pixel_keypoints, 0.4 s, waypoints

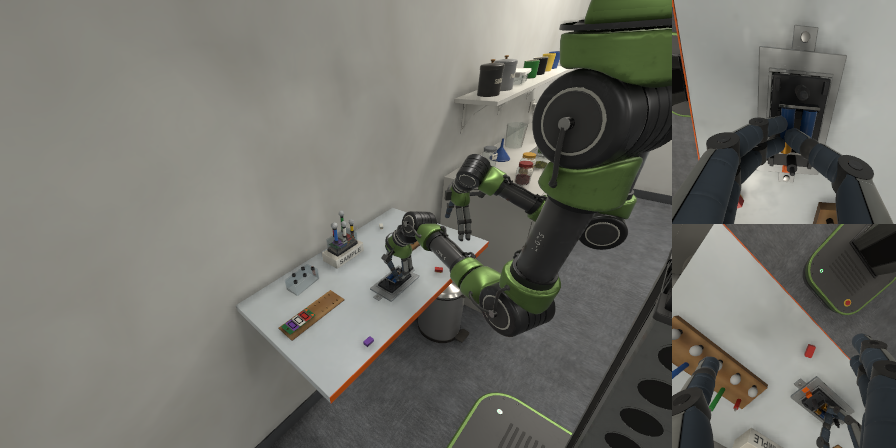R 411 2 1107, 9 85 51, 8 51 -86, 126, tips 0 -75 146, 12 74 147, -12 74 147. L 208 169 1079, 9 85 51, -69 -31 65, 0, tips 0 10 143, 12 -6 146, -12 -6 147. Base. Camera 1611, -9 -85 -51

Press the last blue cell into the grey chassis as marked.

R621453501610484501627517500t500501500i500499500m500499500 L561534506558576506563579506t500501500i500504499m500505499 B500500500
